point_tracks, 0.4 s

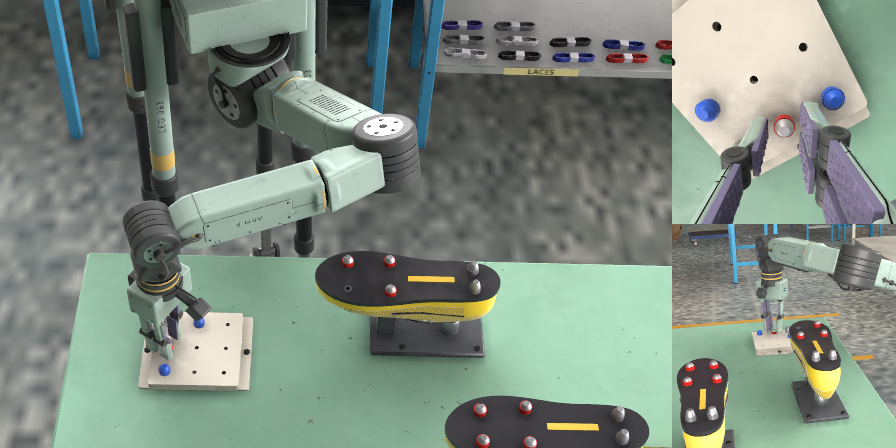R -259 173 1714, -3 65 76, -54 63 -56, 25. Base. Camera 1460, 4 -65 -76
0: (158.9, 288.6, 1.623)
1: (174.9, 326.1, 1.727)
2: (156.4, 346.3, 1.702)
base: (0.000, 0.000, 0.000)

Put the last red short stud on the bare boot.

0: (159.2, 291.2, 1.628)
1: (175.1, 328.6, 1.732)
2: (156.6, 348.7, 1.707)
